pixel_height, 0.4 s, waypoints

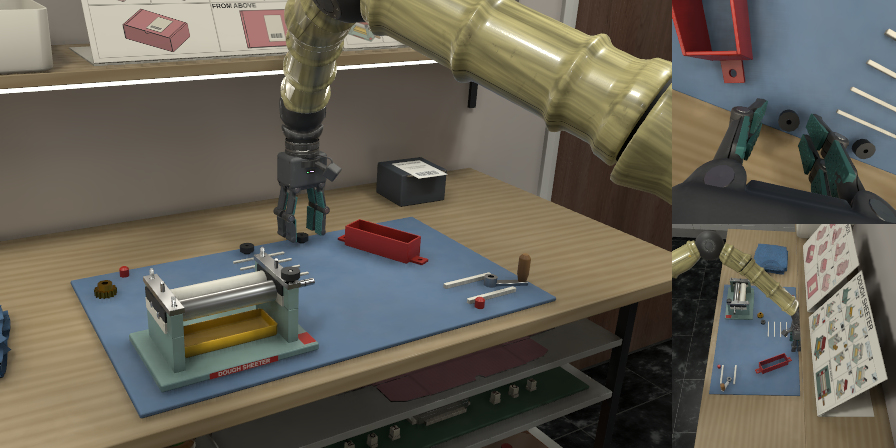R -52 525 1318, 0 100 0, -81 0 -59, 54. Base. Camera 562, 1 37 93, 100 -3 0

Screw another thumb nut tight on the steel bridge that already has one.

R302225039500501500486 B500500500
